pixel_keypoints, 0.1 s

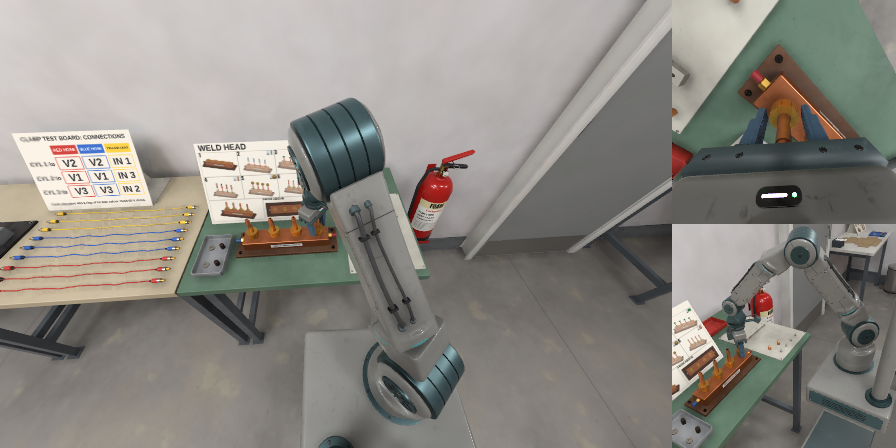R -65 12 782, 0 64 77, -58 63 -52, 46. Base. Head -2 50. Camera 679, 0 -65 -76

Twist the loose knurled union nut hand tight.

R478467500482493505479515495 E501500
